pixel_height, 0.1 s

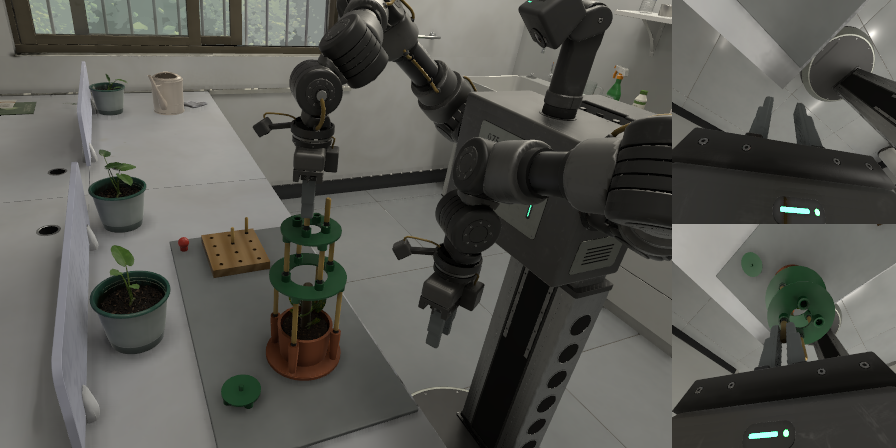R -16 396 745, 0 100 -1, 3 1 100, 9. L 210 525 595, 0 100 0, 60 0 80, 30. Base. Camera 773, 4 49 87, 100 -8 0

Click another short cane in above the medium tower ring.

R306210373501500499491 L437332247500500500500 B500500500
